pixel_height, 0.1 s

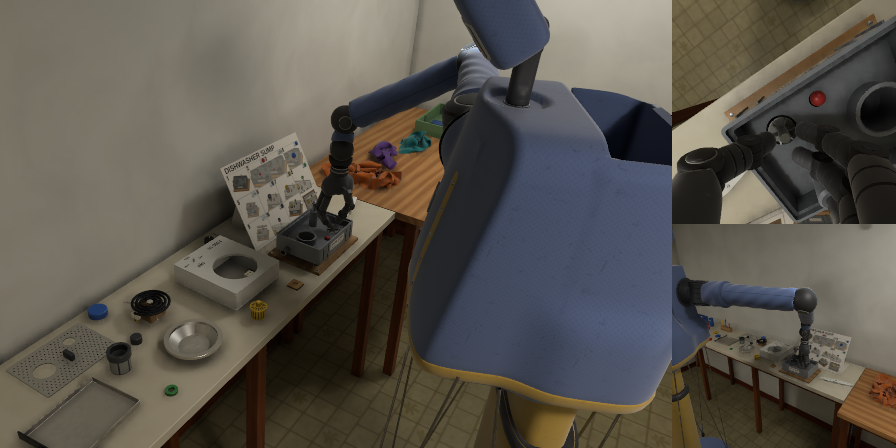R 69 1007 1729, -3 100 3, -91 -1 -41, 19, tips 0 -21 177, 15 22 178, -15 19 178. Base. Camera 1108, 4 51 86, 100 -8 0

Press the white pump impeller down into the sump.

R328218103498500497499t500499500i500498500m500500500 B500500500
